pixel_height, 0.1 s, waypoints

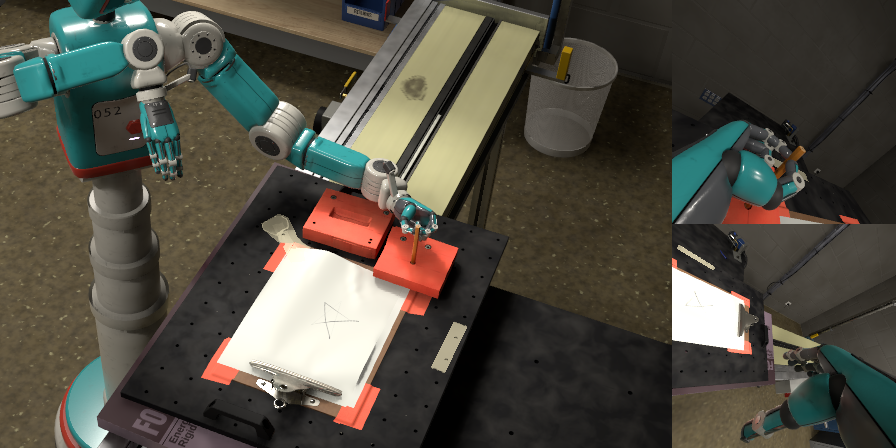R -190 1093 1274, 0 100 0, 39 0 -92, 63, tips 10 -8 81, 14 69 82, 3 70 83, -8 70 80, -19 69 68. L 204 1278 1318, -14 -7 -99, -99 -4 15, 0, tips 11 -22 72, 12 -35 73, 4 -29 42, -6 -27 38, -14 -27 34. Camera 1414, 4 69 72, 100 -5 0

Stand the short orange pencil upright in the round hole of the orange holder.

R169156321500500500500 L417239126507500499501t501494497i502507496r500501500l500500500
